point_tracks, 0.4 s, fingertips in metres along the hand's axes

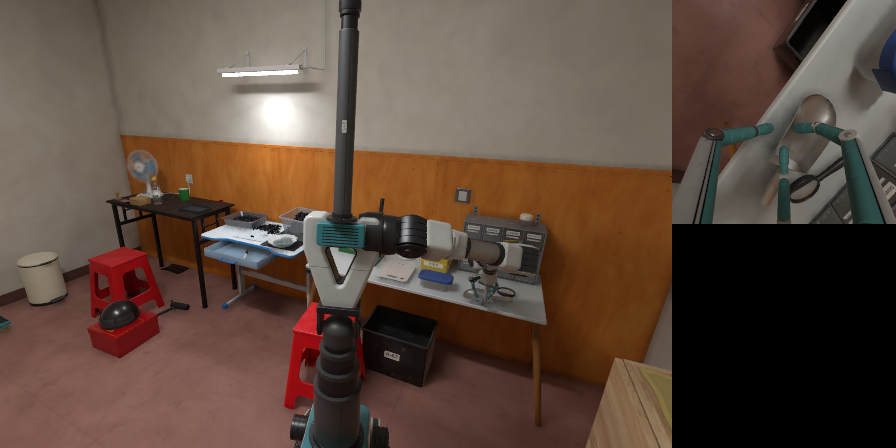R 700 358 1637, 12 76 64, 31 -64 70, 35, tips 0 -25 200, 20 12 200, -20 12 200. Base. Camera 933, 1 -95 -32
0: (485.4, 281.5, 1.560)
1: (481.2, 302.4, 1.618)
2: (481.3, 293.3, 1.656)
3 thumb: (0.000, -0.025, 0.200)
4 index: (0.020, 0.012, 0.200)
5 middle: (-0.020, 0.012, 0.200)
base: (0.000, 0.000, 0.000)

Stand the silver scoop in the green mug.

0: (485.6, 281.2, 1.560)
1: (481.4, 300.8, 1.623)
2: (481.5, 294.4, 1.650)
3 thumb: (0.000, -0.017, 0.200)
4 index: (0.013, 0.007, 0.200)
5 middle: (-0.013, 0.007, 0.200)
